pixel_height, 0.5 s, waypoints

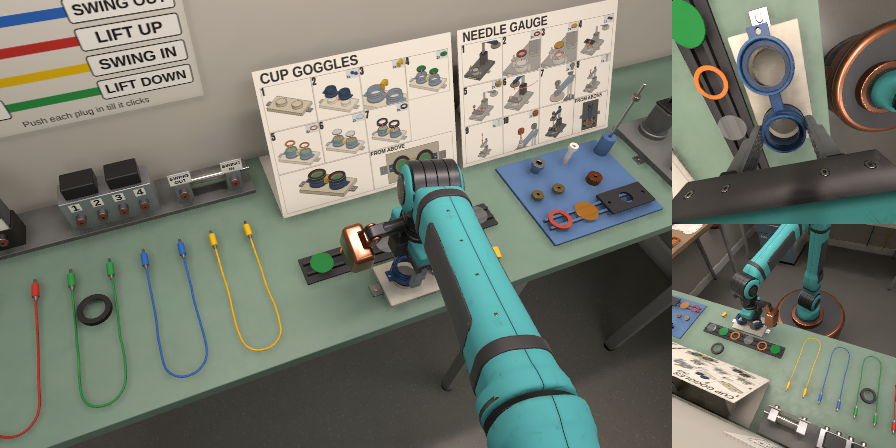R 157 767 475, 0 100 0, 37 0 -93, 57. Camera 821, 3 80 60, 100 -3 0

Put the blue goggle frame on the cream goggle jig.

R405272033500501500490
